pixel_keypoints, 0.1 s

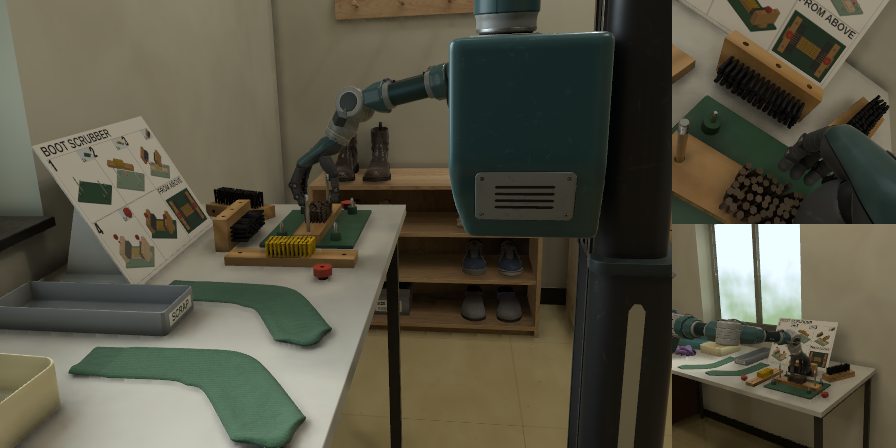R -41 -58 1446, 11 98 16, -98 7 21, 60, tips 15 9 124, 21 84 125, 4 84 125, -13 85 122, -27 86 109. Base. Camera 1176, -5 -96 -27

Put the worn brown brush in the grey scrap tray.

R475391503496469504467472503t500505500i500495500m500495500r500495500l500494500 B500500500
